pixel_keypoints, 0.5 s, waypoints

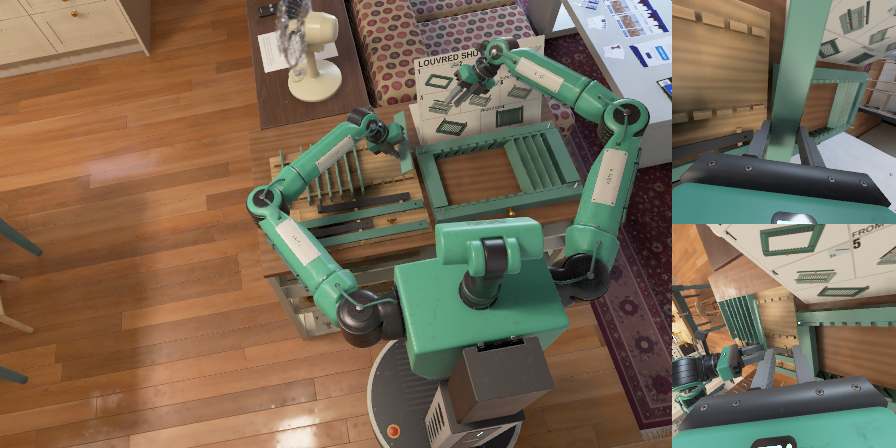R 355 -371 1570, -49 49 72, 86 12 50, 26. L 211 -228 1625, 65 30 70, 76 -34 -56, 39. Base. Camera 1504, -10 -46 -88

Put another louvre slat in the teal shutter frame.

R603295516574331515585337515 L531373507568378490558392492 B500500500
